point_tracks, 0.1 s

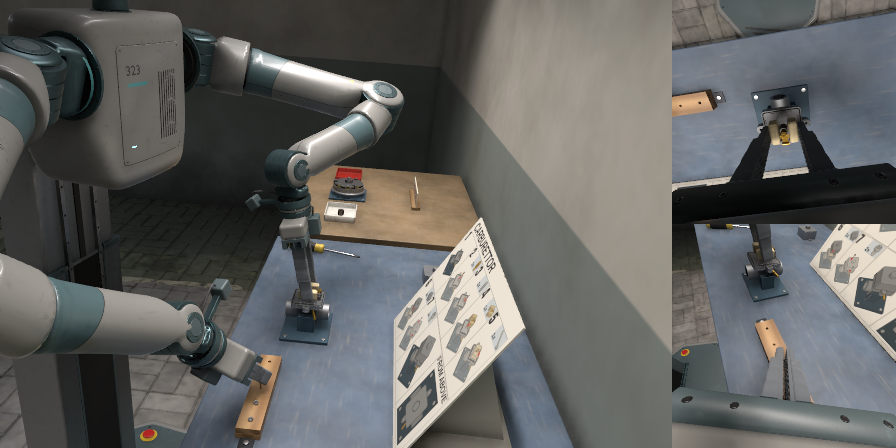R -129 259 974, 36 46 81, 82 26 -51, 4. L -57 133 1177, 14 92 36, 9 -37 93, 45. Base. Camera 660, 6 -93 -37
0: (223.6, 354.8, 0.876)
1: (254.6, 371.0, 0.980)
2: (265.0, 376.5, 0.968)
10: (298.4, 234.0, 1.134)
11: (309.6, 279.8, 1.207)
12: (305.4, 294.5, 1.147)
base: (0.000, 0.000, 0.000)

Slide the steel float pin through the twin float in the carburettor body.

0: (223.7, 352.0, 0.875)
1: (255.5, 369.1, 0.977)
2: (264.2, 373.7, 0.967)
10: (298.6, 234.3, 1.134)
11: (309.7, 280.4, 1.205)
12: (305.8, 294.3, 1.149)
